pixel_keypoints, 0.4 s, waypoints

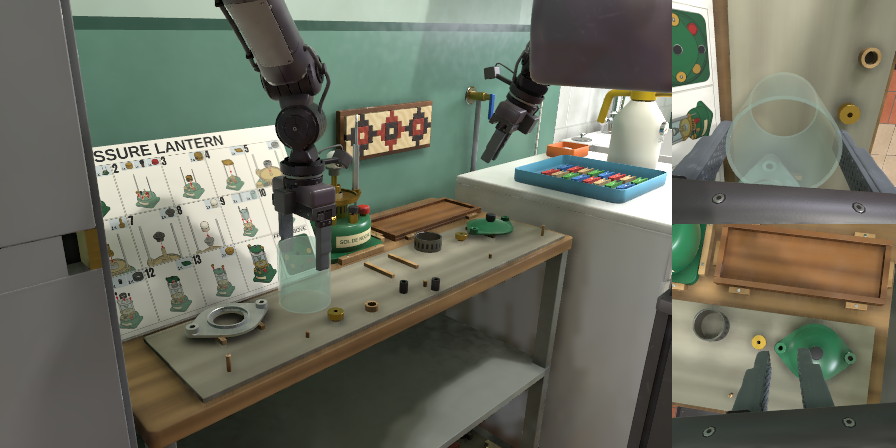R 326 -146 1138, -34 77 54, 60 -27 76, 23. L -52 47 880, 0 95 33, 63 25 -74, 88. Base. Camera 433, 0 -94 -33

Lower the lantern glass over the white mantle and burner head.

R682320501648398500656393500 L498320554517435556480418547 B500500500
